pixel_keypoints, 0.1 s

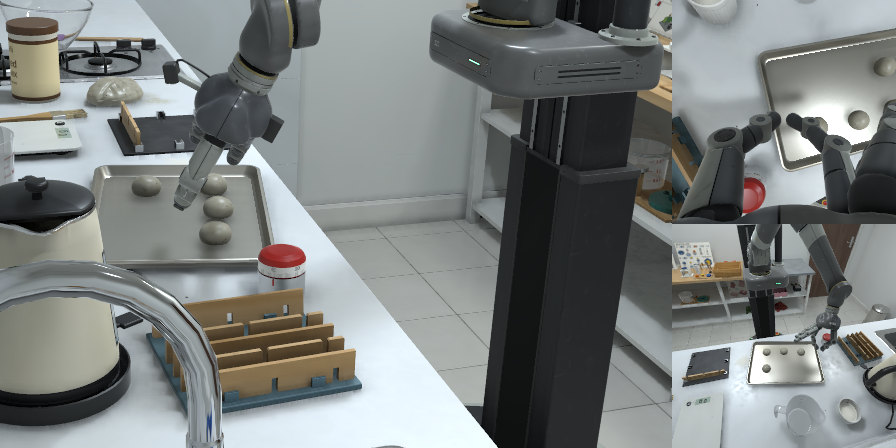R -195 -47 1492, -48 75 45, 14 -44 89, 6, tips 0 -16 176, 30 125 157, 0 13 178, -30 125 157. Camera 643, 4 -92 -38

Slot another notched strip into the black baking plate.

R405356472360474467363459471t500500500i500501500m500500500r500501500
